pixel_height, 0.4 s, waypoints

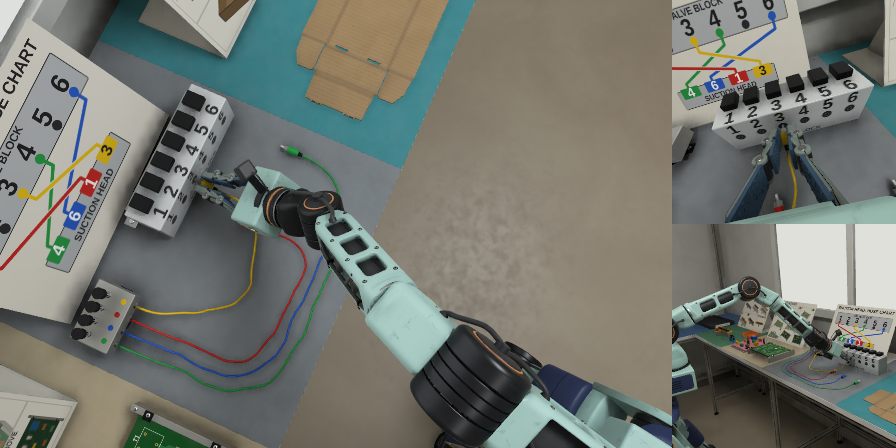R -229 1024 248, -73 59 33, 41 0 91, 13. Camera 1086, -1 99 17, 100 1 0

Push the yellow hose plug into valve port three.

R208184064501500502487
